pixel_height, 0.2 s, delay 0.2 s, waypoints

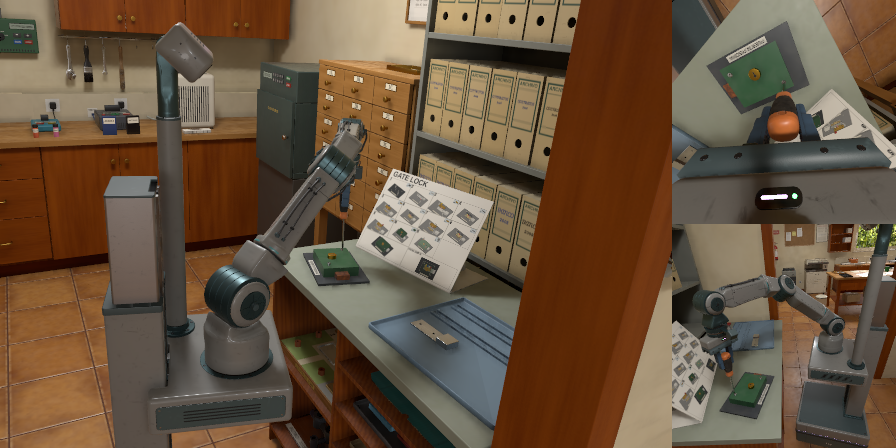R 66 541 1684, 0 100 1, 9 -1 100, 32. Base. Camera 750, 2 35 94, 100 -7 0

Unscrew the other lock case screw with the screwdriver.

R345200210499611500490 B500500500
